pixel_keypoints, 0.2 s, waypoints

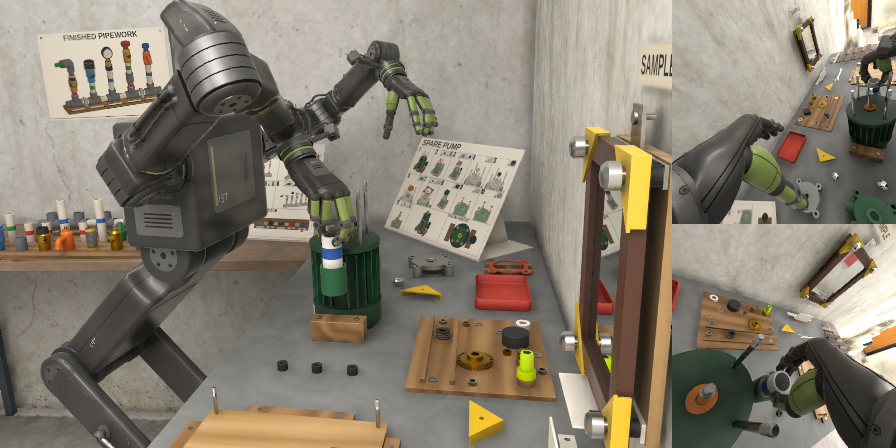R -7 20 1051, 5 97 24, 66 15 -74, 28, tips 15 24 124, 24 67 125, 6 67 125, -10 43 56, -22 42 51. L 152 -208 1361, -4 100 2, -57 -4 82, 96, tips 15 12 123, 21 -106 124, 4 -106 125, -13 -107 122, -28 -104 102. Base. Camera 487, -5 -97 -25

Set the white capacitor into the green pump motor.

R492438505490536502502541512t501514497i499493498m500493497r500500500l501500500 L568283500 B500500500
